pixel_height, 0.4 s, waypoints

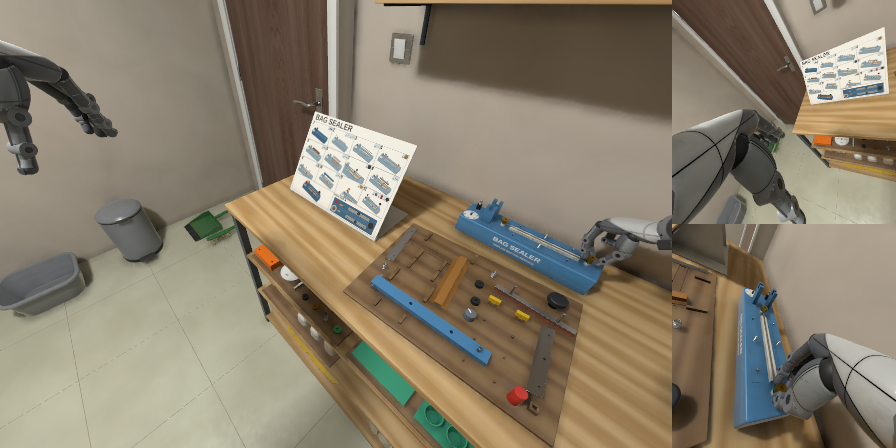R 634 482 441, 0 100 2, -14 -2 99, 8, tips 16 37 134, 26 62 135, 6 61 134, -11 45 63. L -373 155 357, 0 100 0, -6 0 -100, 104, tips 9 10 133, 25 -112 135, 6 -113 135, -11 -113 131. Base. Camera 568, 0 65 76, 100 0 0

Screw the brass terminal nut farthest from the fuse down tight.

R592256087502570499492t500510497i498493498m500497499r500502497 L071143414500500500500 B500500500
